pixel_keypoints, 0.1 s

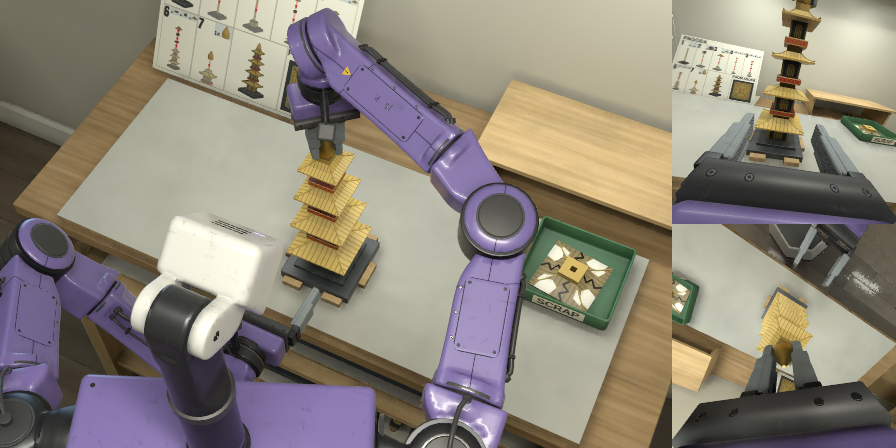R -16 -117 1438, 2 57 82, -97 21 -12, 24. L -76 100 1530, 46 -74 50, 89 36 -28, 80. Camera 1448, -2 -57 -82

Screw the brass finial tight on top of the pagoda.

R486299500495379500482384501 L414683500479611500424575500
